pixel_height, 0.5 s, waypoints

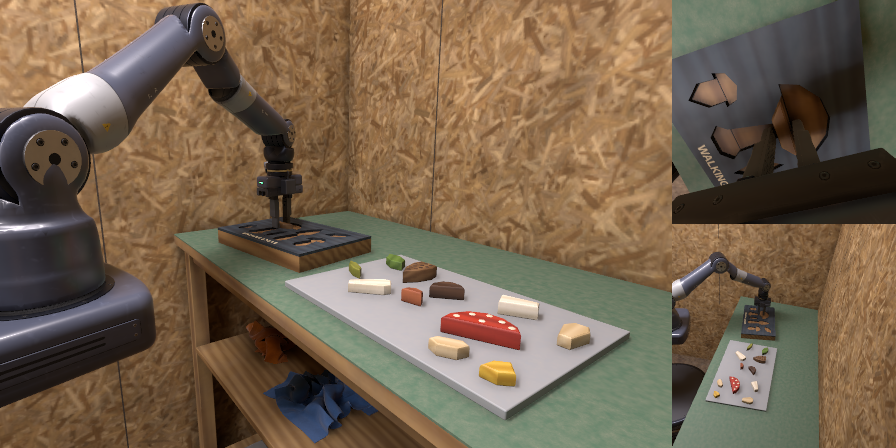R -140 230 1060, 1 100 0, 72 0 70, 24. Camera 286, 0 22 98, 100 0 0

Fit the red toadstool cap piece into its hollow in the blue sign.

R281210087500498500540
